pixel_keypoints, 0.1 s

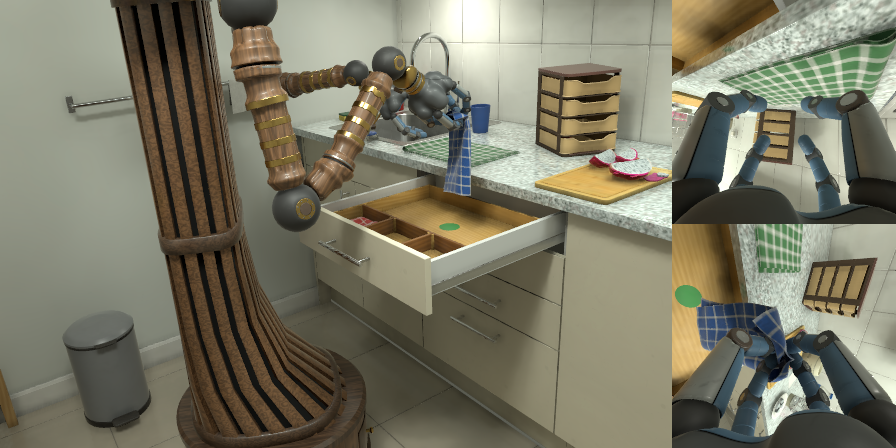R 330 -284 1553, 72 34 60, 69 -45 -57, 5, tips 0 -14 174, 11 1 172, 3 11 172, -10 -4 172. L 295 -326 1899, 82 55 16, -41 37 83, 72, tips 0 46 179, 46 0 179, 0 -46 179, -46 0 179. Base. Camera 1413, -8 -93 -35

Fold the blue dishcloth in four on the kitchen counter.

R595304498620339496625333499t500519487i473499479m497474480r526504481 L559318500580362502597338498t500500500i500500500m500500500r500500500
